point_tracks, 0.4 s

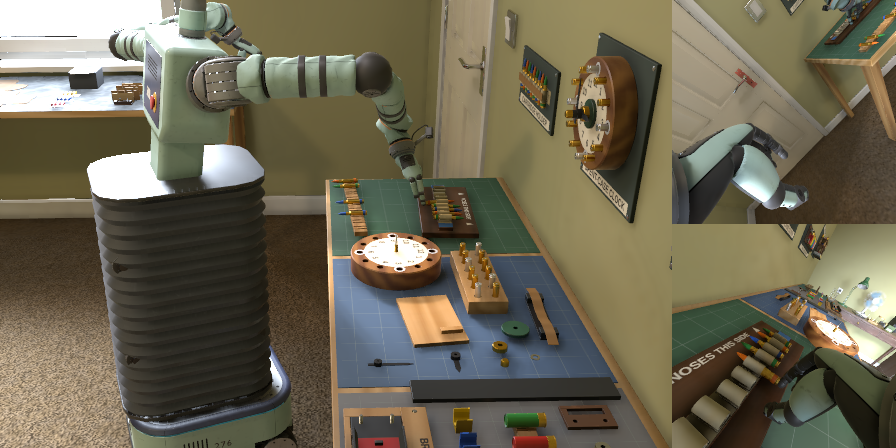R 213 -64 1830, 33 86 39, -3 42 -91, 14, tips 12 21 105, 13 58 106, 5 37 62. L -259 -459 2286, 0 90 43, -100 2 -3, 26, tips 13 -12 104, 13 -66 105, 5 -36 62. Base. Camera 753, -1 -91 -42
0: (407.2, 153.5, 1.782)
1: (420.9, 194.5, 1.845)
2: (422.0, 199.8, 1.814)
3: (0.012, 0.021, 0.105)
4: (0.013, 0.058, 0.106)
5: (0.005, 0.037, 0.062)
10: (248.8, 34.6, 2.235)
11: (243.3, 74.1, 2.286)
12: (258.5, 73.9, 2.287)
13: (0.013, -0.012, 0.104)
14: (0.013, -0.066, 0.105)
15: (0.005, -0.036, 0.062)
base: (0.000, 0.000, 0.000)

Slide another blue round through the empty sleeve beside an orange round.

0: (411.9, 153.6, 1.782)
1: (425.5, 194.5, 1.845)
2: (426.6, 199.9, 1.814)
3: (0.013, 0.021, 0.105)
4: (0.012, 0.058, 0.106)
5: (0.006, 0.037, 0.062)
10: (248.7, 34.5, 2.234)
11: (243.2, 74.0, 2.285)
12: (258.4, 73.9, 2.286)
base: (0.000, 0.000, 0.001)
